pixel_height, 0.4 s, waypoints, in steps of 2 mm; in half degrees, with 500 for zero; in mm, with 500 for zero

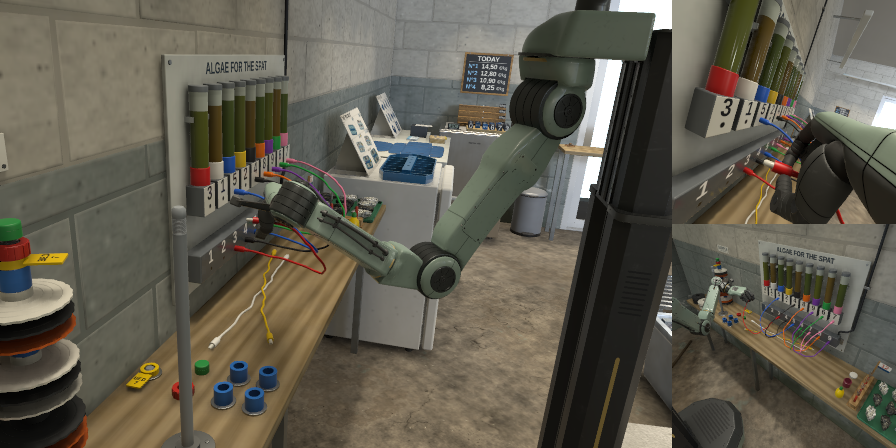R -147 391 1146, -34 81 49, 8 -49 87, 0, tips 22 41 128, 25 67 130, 8 54 76, -13 51 67. Camera 1400, 2 31 95, 100 -5 0

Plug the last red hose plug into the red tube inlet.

R239212515503518512499t502512495i502488494m500500500r500500500
